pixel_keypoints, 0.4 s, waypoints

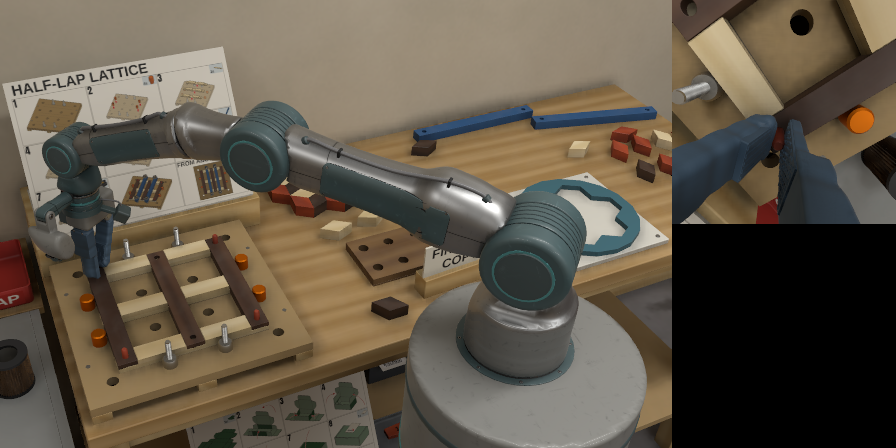R -444 82 1545, -3 83 56, -41 50 -76, 9. Base. Camera 1077, 2 -80 -60

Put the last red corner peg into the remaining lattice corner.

R249484500264558502252573498 B500500500
